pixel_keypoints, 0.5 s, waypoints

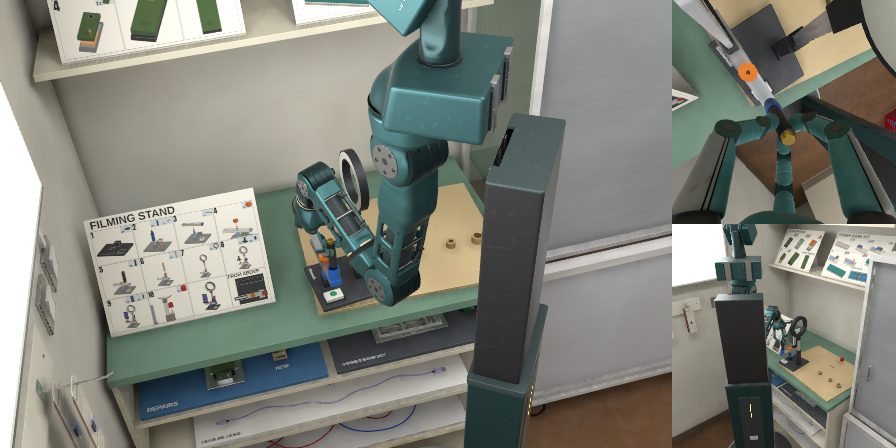R -12 51 1766, 34 69 63, 72 24 -65, 15, tips 0 -16 152, 13 8 151, -14 8 152. Base. Camera 1375, -7 -77 -64

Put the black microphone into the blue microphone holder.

R476477501492529498497533504t500512494i486494493m515491491 B500500500
